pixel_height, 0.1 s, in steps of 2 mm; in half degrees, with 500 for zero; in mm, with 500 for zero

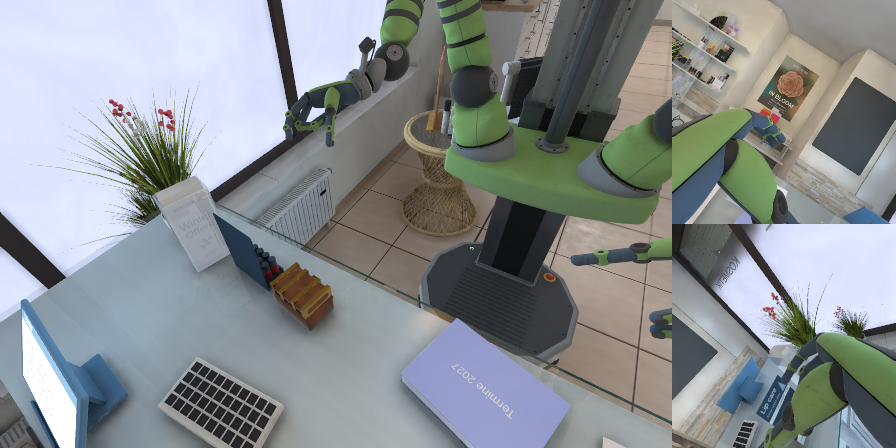R -87 335 619, -36 39 -85, -91 4 41, 53, tips 15 -10 146, 15 81 144, 6 33 81. L 311 372 253, -96 24 -11, -1 36 93, 118, tips 15 27 141, 23 -110 144, 6 -110 144. Camera 1554, -6 68 73, 100 9 0

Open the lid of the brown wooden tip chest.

R310162589507503498486t500509498i500488500m500500500 L615285591500500500500
